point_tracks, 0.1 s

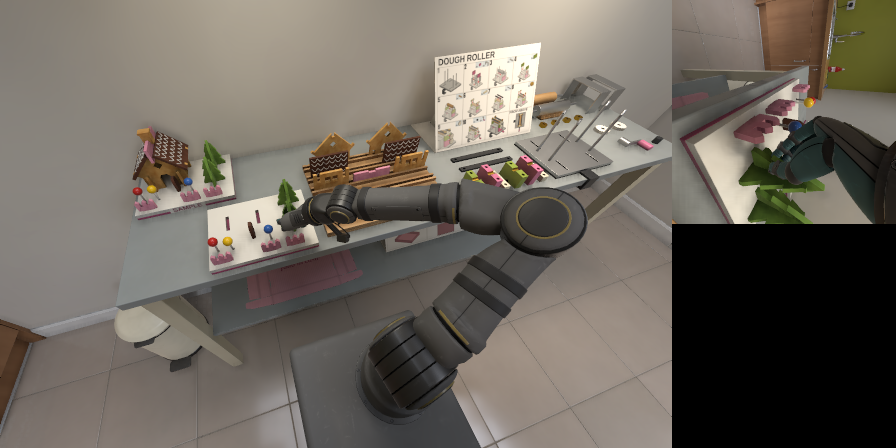R -115 -8 704, -19 -7 98, -94 29 -17, 3, tips 13 31 104, 18 47 106, 4 47 106. Base. Head -18 52. Camera 1472, 0 -62 -79
0: (292.9, 222.8, 0.587)
1: (295.4, 218.5, 0.706)
2: (286.9, 221.1, 0.702)
3: (0.013, 0.031, 0.104)
4: (0.018, 0.047, 0.106)
5: (0.004, 0.047, 0.106)
base: (0.000, 0.000, 0.000)
head: (-0.314, 0.907)

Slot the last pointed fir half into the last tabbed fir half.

0: (293.2, 224.6, 0.591)
1: (295.1, 220.3, 0.711)
2: (287.6, 222.5, 0.707)
3: (0.013, 0.045, 0.099)
4: (0.017, 0.039, 0.102)
5: (0.004, 0.040, 0.103)
